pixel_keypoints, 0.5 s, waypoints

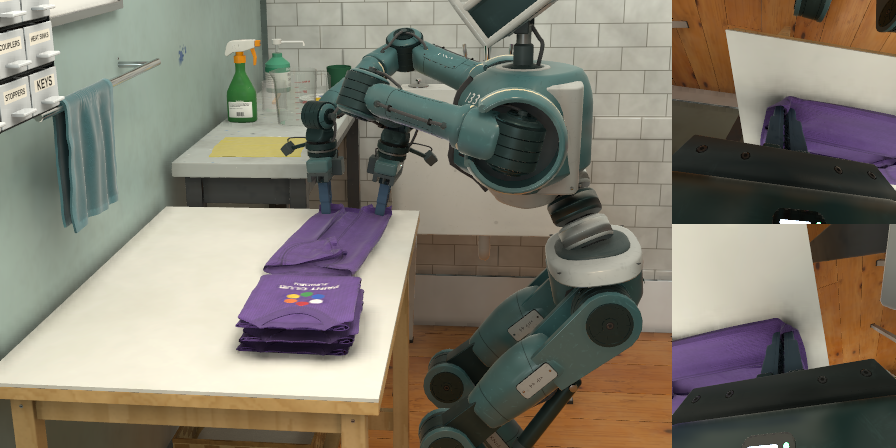R -21 -36 2284, 8 95 29, 22 -30 93, 4. L 98 -33 2256, -17 93 33, -23 29 -93, 4. Base. Camera 1406, -2 -96 -29

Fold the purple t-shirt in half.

R482376486485457487489451489 L552379486541458489543455487 B500500500
